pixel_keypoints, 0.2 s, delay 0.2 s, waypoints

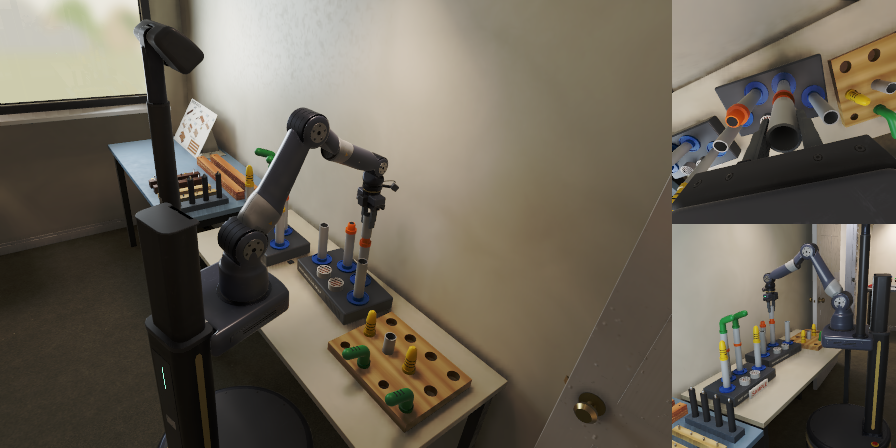R 115 -7 1572, -8 87 49, 51 46 -73, 37. Base. Camera 1085, 8 -87 -49

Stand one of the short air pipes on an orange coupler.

R534459507526499504533507509 B499500500
